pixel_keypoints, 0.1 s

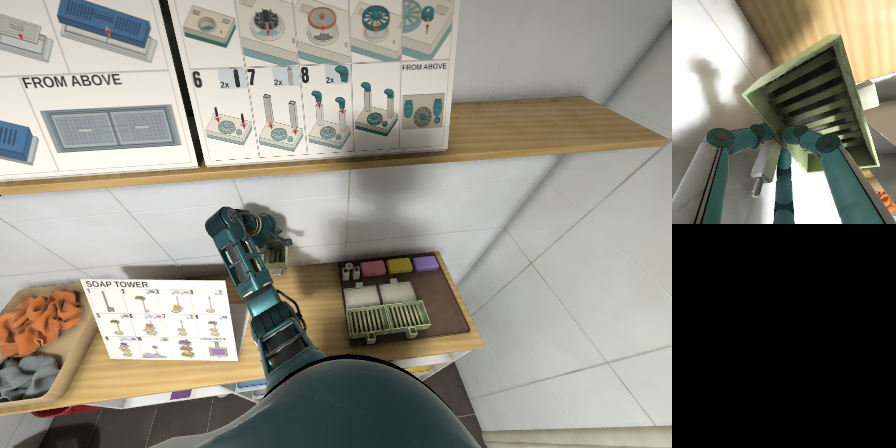R -234 62 792, -14 41 90, -81 47 -35, 16, tips 0 -21 151, 5 3 151, -19 11 152. Base. Head 10 49. Camera 1692, 0 -66 -75

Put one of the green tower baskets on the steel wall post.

R427517521432531517427536523t500505498i498499499m505494497 B500500500
